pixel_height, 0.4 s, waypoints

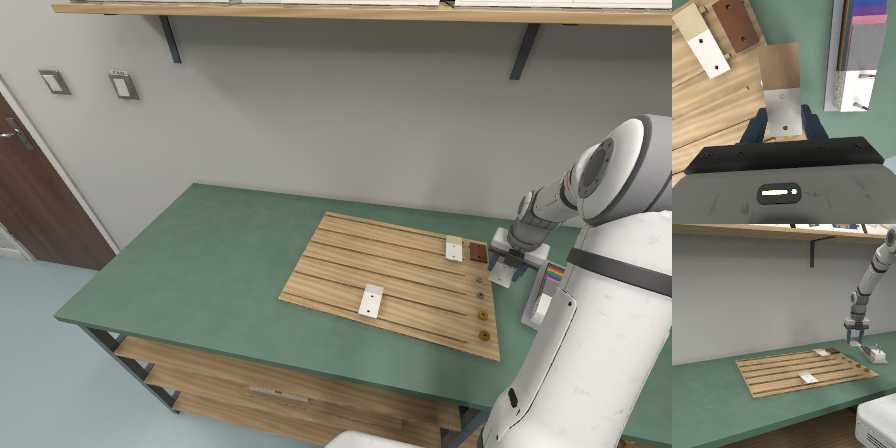R 436 582 495, 7 99 12, 81 1 -59, 49. Base. Camera 698, 0 65 76, 100 0 0

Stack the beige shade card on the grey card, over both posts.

R548287113499505499489 B500500500
